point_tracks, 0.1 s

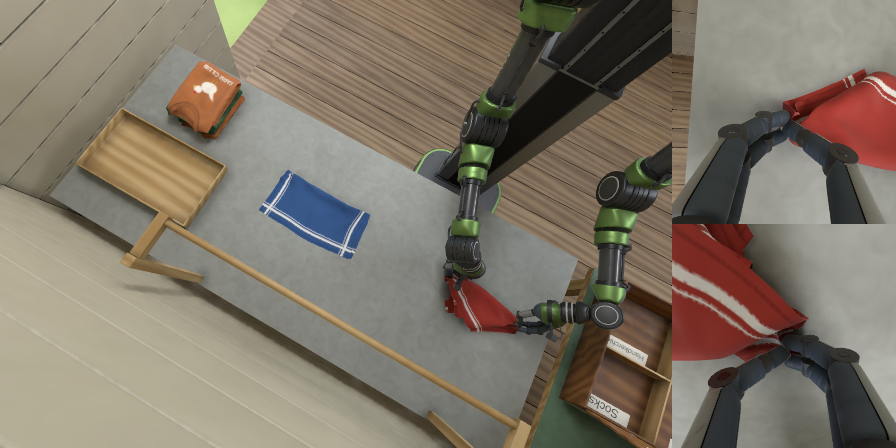R 401 159 1160, -5 25 97, -87 -48 7, 0, tips 0 -4 140, 12 7 143, -12 6 143. L 597 326 1102, -32 52 79, -85 -53 0, 0, tips 0 7 144, 12 -3 145, -12 -2 146. Base. Camera 1157, 5 -24 -97
0: (468.6, 265.4, 1.044)
1: (456.0, 271.4, 1.160)
2: (450.7, 268.5, 1.161)
3: (0.000, -0.004, 0.140)
4: (0.012, 0.007, 0.143)
5: (-0.012, 0.006, 0.143)
10: (551.6, 312.9, 1.006)
11: (518.2, 322.8, 1.102)
12: (523.5, 326.1, 1.102)
13: (0.000, 0.007, 0.144)
14: (0.012, -0.003, 0.145)
15: (-0.012, -0.002, 0.146)
base: (0.000, 0.000, 0.000)

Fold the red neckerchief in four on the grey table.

0: (468.9, 264.8, 1.040)
1: (456.2, 270.7, 1.155)
2: (450.9, 267.8, 1.157)
3: (0.000, 0.008, 0.134)
4: (0.012, -0.005, 0.138)
5: (-0.012, -0.004, 0.139)
10: (551.6, 313.0, 1.007)
11: (518.2, 322.9, 1.102)
12: (523.5, 326.2, 1.102)
13: (0.000, -0.016, 0.131)
14: (0.012, 0.015, 0.136)
15: (-0.012, 0.017, 0.135)
